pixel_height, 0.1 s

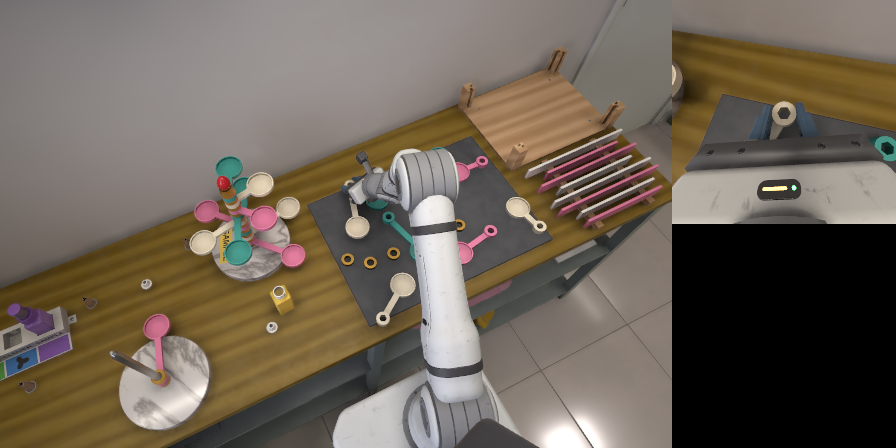R -12 1137 761, -47 71 52, 74 -1 68, 33. Base. Camera 1193, -4 87 48, 100 5 0

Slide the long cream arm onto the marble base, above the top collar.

R361178088501498501495
